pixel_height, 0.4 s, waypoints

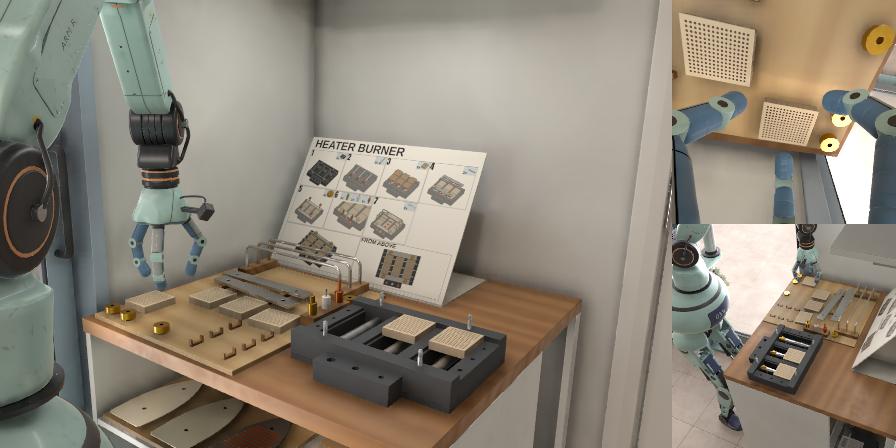R -284 332 1004, 0 100 0, -82 0 -57, 70, tips 0 -42 146, 38 22 146, -37 21 146. Base. Camera 405, 0 24 97, 100 -2 0

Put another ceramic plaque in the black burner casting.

R150278056501476500499t500500500i500501500m500500500 B500500500
